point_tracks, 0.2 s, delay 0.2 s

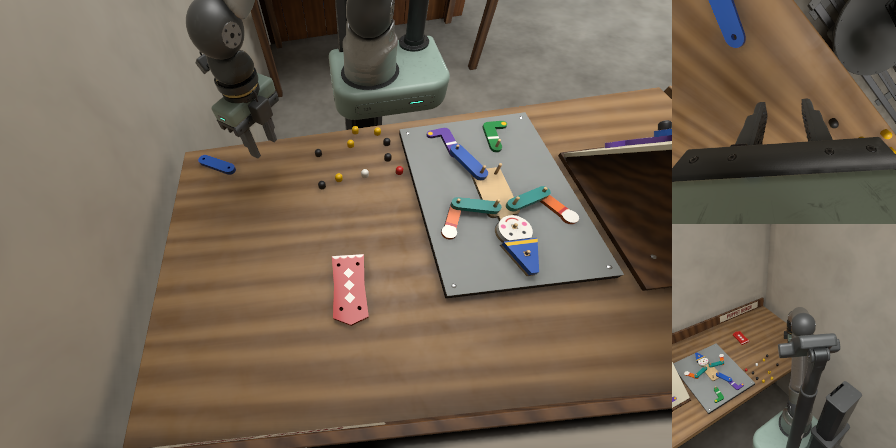R -149 -164 628, 9 51 86, 57 -74 37, 41. Camera 517, -9 -50 -86
0: (240.8, 91.0, 0.525)
1: (251.8, 152.1, 0.617)
2: (271.3, 133.1, 0.640)

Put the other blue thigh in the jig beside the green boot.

0: (185.0, 93.6, 0.542)
1: (205.0, 153.3, 0.632)
2: (223.0, 133.5, 0.658)
